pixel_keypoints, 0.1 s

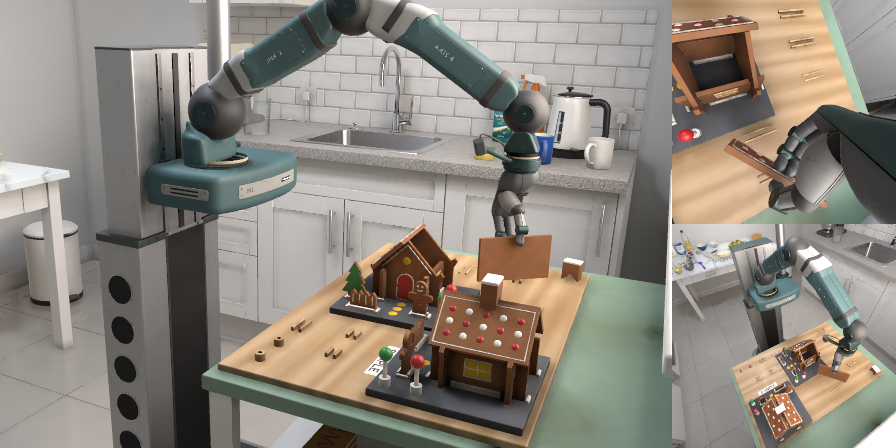R 307 43 1195, 1 93 -36, -4 36 93, 2, tips 9 19 117, 20 35 106, 6 37 104. Base. Camera 489, 2 -96 -28

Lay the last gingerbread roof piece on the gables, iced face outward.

R673434498663522505664528500t500503499i500499498m500499499 B500500500
